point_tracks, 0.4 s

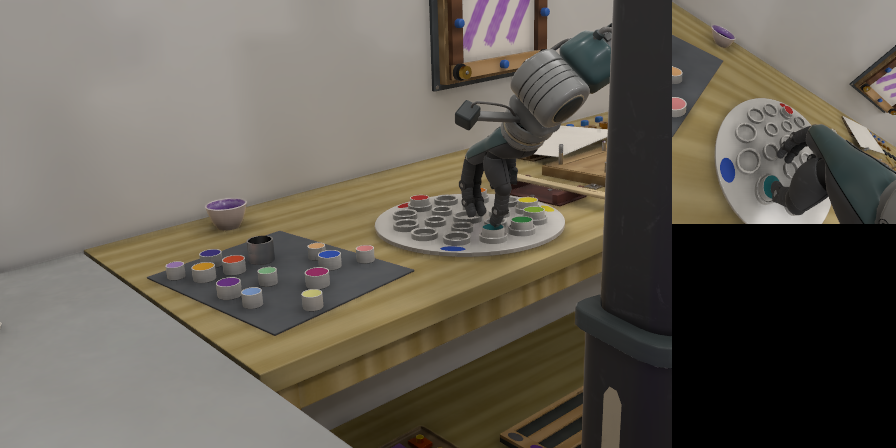R 212 -16 1063, 2 93 37, -34 -34 88, 33, tips 14 24 122, 24 72 125, 7 72 125, -10 40 65, -21 39 59. Base. Camera 372, -7 -95 -31
0: (489.1, 129.5, 1.019)
1: (494.6, 218.2, 1.040)
2: (475.2, 206.0, 1.086)
3: (0.014, 0.024, 0.122)
4: (0.024, 0.072, 0.125)
5: (0.007, 0.072, 0.125)
6: (-0.010, 0.040, 0.065)
7: (-0.021, 0.039, 0.059)
base: (0.000, 0.000, 0.000)

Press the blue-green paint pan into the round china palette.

0: (491.4, 142.7, 1.025)
1: (497.6, 230.6, 1.047)
2: (477.6, 216.9, 1.096)
3: (0.017, 0.021, 0.126)
base: (0.000, 0.000, 0.001)
